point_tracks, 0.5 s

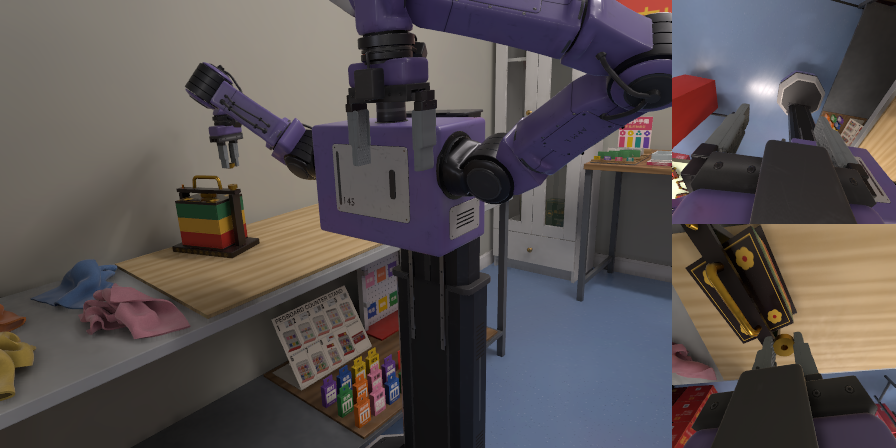R -340 -194 1552, 8 96 28, 65 -26 72, 28. L 73 -87 639, 8 96 28, -70 -15 70, 94. Base. Camera 510, -8 -96 -28
0: (223.8, 124.7, 1.519)
1: (223.1, 163.9, 1.535)
2: (235.1, 161.3, 1.570)
10: (385.8, 61.9, 0.606)
11: (358.3, 155.0, 0.679)
12: (426.0, 159.5, 0.600)
base: (0.000, 0.000, 0.000)

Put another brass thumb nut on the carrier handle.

0: (205.8, 118.3, 1.518)
1: (211.0, 156.8, 1.542)
2: (212.5, 155.9, 1.562)
10: (385.7, 61.9, 0.606)
11: (358.2, 155.0, 0.679)
12: (425.9, 159.5, 0.600)
